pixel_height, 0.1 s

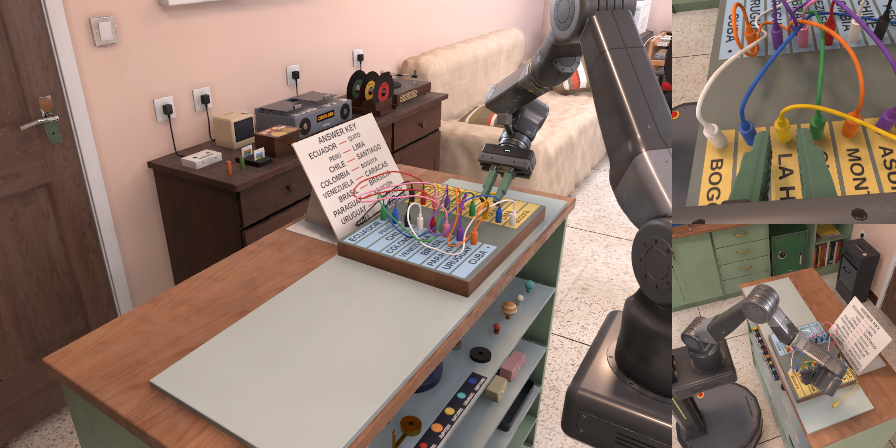R 313 476 1118, -47 63 -62, -79 0 61, 19. Base. Camera 562, -2 43 90, 100 4 0

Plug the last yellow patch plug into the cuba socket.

R494175130508502490503 B500500500
